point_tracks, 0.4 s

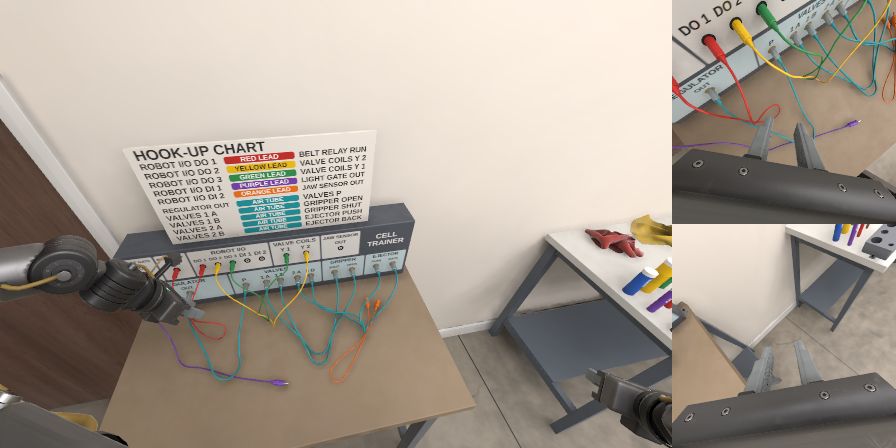R 506 294 507, 29 16 94, 91 27 -32, 30. L -350 211 666, 25 48 84, 79 40 -46, 30. Base. Head 16 40. Camera 1626, 0 -77 -64
0: (659.1, 411.9, 0.394)
1: (589.0, 374.0, 0.515)
2: (621.7, 386.2, 0.499)
10: (153.1, 296.2, 0.566)
11: (198.5, 314.2, 0.655)
12: (187.3, 303.2, 0.678)
base: (0.000, 0.000, 0.000)
head: (0.285, 0.698)

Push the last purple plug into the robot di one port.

0: (658.7, 411.6, 0.394)
1: (588.7, 373.8, 0.515)
2: (621.4, 385.9, 0.499)
10: (188.0, 315.0, 0.576)
11: (225.7, 341.6, 0.645)
12: (222.9, 323.9, 0.680)
head: (0.283, 0.698)
